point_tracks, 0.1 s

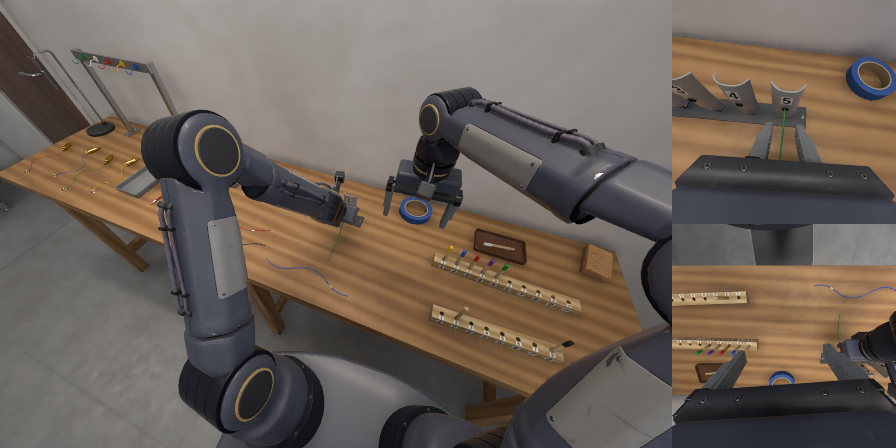R 170 -19 549, 0 64 77, -95 -23 19, 110. L 27 -34 808, 24 4 97, 93 28 -24, 32. Camera 683, 0 -64 -77
0: (429.4, 169.9, 0.457)
1: (444.7, 221.2, 0.536)
2: (383.8, 207.8, 0.561)
10: (334.5, 208.7, 0.692)
11: (351.2, 214.4, 0.802)
12: (336.1, 210.0, 0.814)

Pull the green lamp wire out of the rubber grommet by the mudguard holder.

0: (429.3, 169.9, 0.457)
1: (444.7, 221.2, 0.536)
2: (383.7, 207.8, 0.561)
10: (335.4, 210.3, 0.706)
11: (351.8, 215.5, 0.816)
12: (337.0, 211.0, 0.829)
